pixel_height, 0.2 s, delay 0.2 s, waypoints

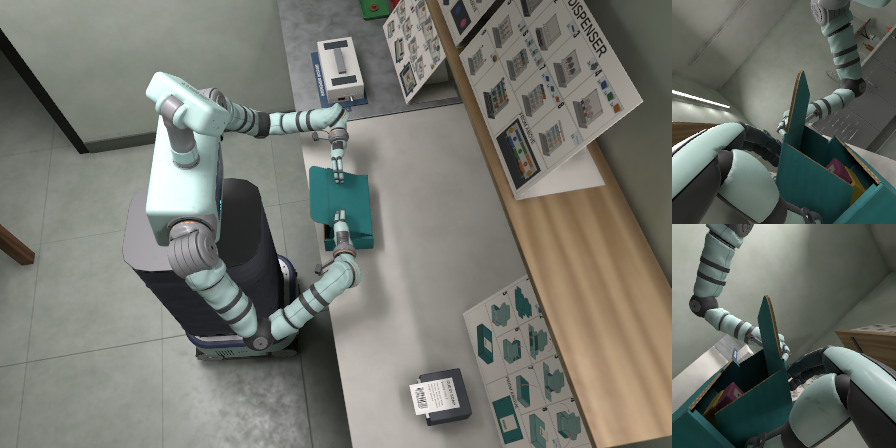R -48 1416 792, 3 73 68, -3 -68 73, 62, tips 13 1 104, 18 76 105, 3 76 105. L -54 1416 963, 9 73 -68, -3 68 73, 61, tips 14 -2 104, 18 -76 105, 3 -76 105. Base. Camera 1526, -4 87 49, 100 4 0

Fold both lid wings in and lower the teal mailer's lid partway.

R341221136500500500493t501505500i501499500m500500500 L338176111500500500484t499494500i500501500m500500500 B500500500
